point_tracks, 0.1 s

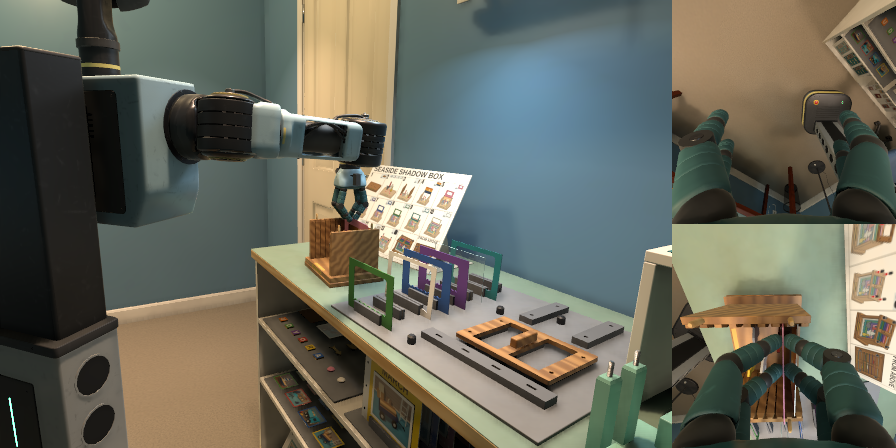R 38 -22 1199, 0 97 23, 93 -8 37, 0, tips 19 -9 131, 19 7 131, -19 7 131, -19 -9 131. L -685 -204 1208, -2 98 21, 94 9 -33, 112, tips 19 66 131, 19 -66 131, -19 -66 131, -19 66 131. Base. Camera 1203, 2 -98 -21
0: (349.3, 171.9, 1.171)
1: (345.5, 215.3, 1.195)
2: (352.1, 214.8, 1.202)
3: (0.019, -0.009, 0.131)
4: (0.019, 0.007, 0.131)
5: (-0.019, 0.007, 0.131)
6: (-0.019, -0.009, 0.131)
10: (86.5, 106.1, 1.183)
11: (109.0, 151.1, 1.187)
12: (73.7, 149.6, 1.230)
13: (0.019, 0.066, 0.131)
14: (0.019, -0.066, 0.131)
15: (-0.019, -0.066, 0.131)
16: (-0.019, 0.066, 0.131)
base: (0.000, 0.000, 0.000)

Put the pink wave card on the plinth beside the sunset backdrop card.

0: (349.3, 171.9, 1.171)
1: (343.9, 215.4, 1.193)
2: (353.6, 214.6, 1.204)
3: (0.019, -0.015, 0.130)
4: (0.019, 0.014, 0.131)
5: (-0.019, 0.013, 0.131)
6: (-0.019, -0.015, 0.130)
10: (86.5, 106.1, 1.183)
11: (109.0, 151.1, 1.186)
12: (73.6, 149.6, 1.230)
